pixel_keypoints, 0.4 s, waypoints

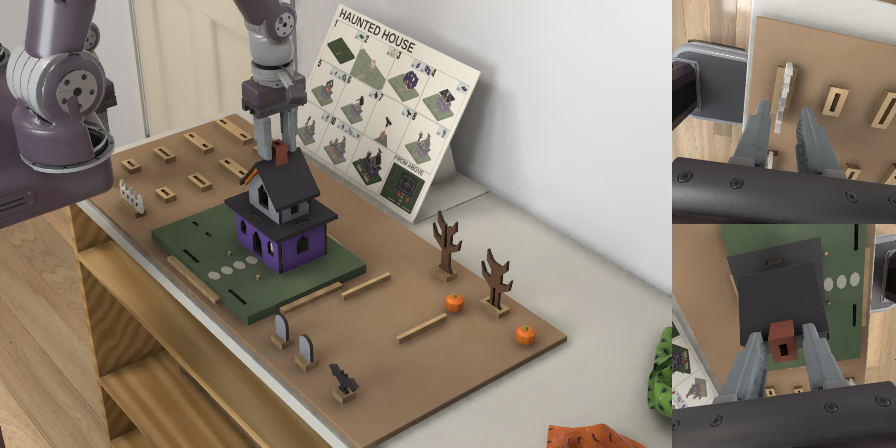R -97 -128 1826, 2 84 54, -80 33 -50, 37. L -465 -157 2132, 2 84 54, 80 -33 49, 28. Base. Camera 1107, -2 -84 -54

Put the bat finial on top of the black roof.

R436261488454353489425369489 L251292500270371500248382500 B500500500
